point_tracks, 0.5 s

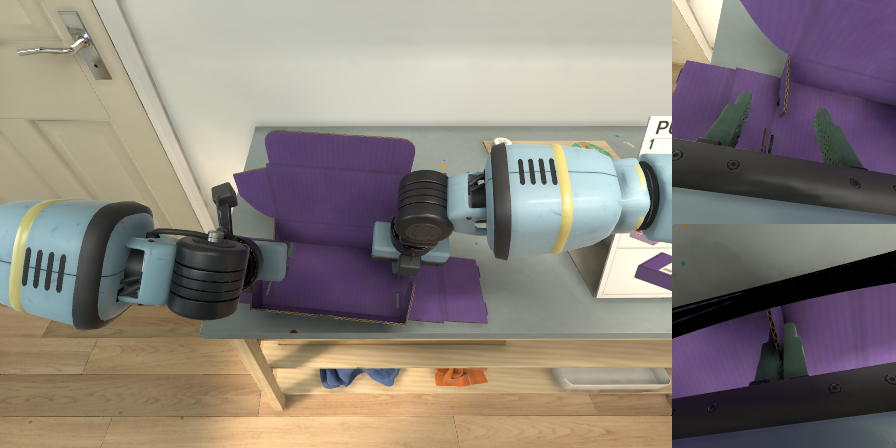R 115 77 596, 3 47 88, 99 9 -8, 2. L -116 39 545, 7 -7 100, 99 8 -6, 66. Base. Head 0 50. Camera 527, 0 -65 -76
0: (410.9, 236.8, 0.490)
1: (392.9, 265.0, 0.597)
2: (405.4, 266.3, 0.595)
10: (238.6, 259.5, 0.425)
11: (290.5, 248.7, 0.542)
12: (239.4, 244.4, 0.548)
base: (0.000, 0.000, 0.000)
head: (0.001, 0.870)

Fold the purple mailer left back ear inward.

0: (409.8, 241.2, 0.497)
1: (392.0, 269.1, 0.604)
2: (404.8, 270.3, 0.602)
10: (248.4, 268.9, 0.475)
11: (289.6, 256.7, 0.592)
12: (251.3, 253.4, 0.597)
